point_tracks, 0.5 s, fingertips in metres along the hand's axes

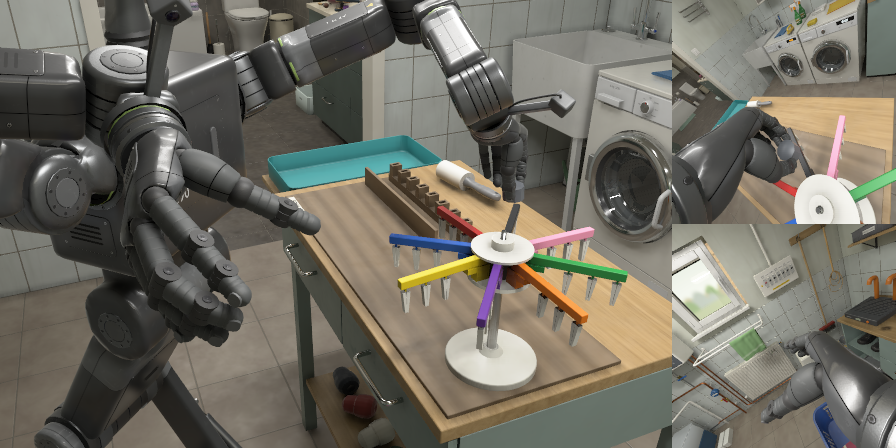R -43 21 426, 85 51 -11, -34 38 -86, 96, tips 15 -12 123, 21 106 124, 4 106 125, -13 107 122, -28 104 102. L 279 -60 1008, 18 85 49, -40 52 -76, 27, tips 15 -25 124, 21 -67 126, 4 -67 125, -13 -60 121, -28 -63 109. Base. Camera 724, -3 -88 -47
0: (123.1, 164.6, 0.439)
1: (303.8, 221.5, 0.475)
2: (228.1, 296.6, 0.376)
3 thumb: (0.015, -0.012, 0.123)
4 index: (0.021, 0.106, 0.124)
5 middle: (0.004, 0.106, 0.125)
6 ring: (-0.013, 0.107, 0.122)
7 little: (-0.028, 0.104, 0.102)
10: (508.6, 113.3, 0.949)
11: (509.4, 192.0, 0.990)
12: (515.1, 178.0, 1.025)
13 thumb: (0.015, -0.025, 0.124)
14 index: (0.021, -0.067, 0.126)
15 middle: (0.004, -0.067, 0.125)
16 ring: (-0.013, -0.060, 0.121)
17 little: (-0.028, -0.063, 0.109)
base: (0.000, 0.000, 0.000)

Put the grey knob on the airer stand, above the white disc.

0: (121.9, 166.0, 0.438)
1: (303.2, 222.7, 0.474)
2: (227.4, 298.7, 0.375)
10: (512.2, 138.0, 0.886)
11: (508.5, 219.2, 0.931)
12: (509.1, 208.6, 0.958)
13 thumb: (0.016, -0.036, 0.122)
14 index: (0.020, -0.058, 0.124)
15 middle: (0.004, -0.064, 0.124)
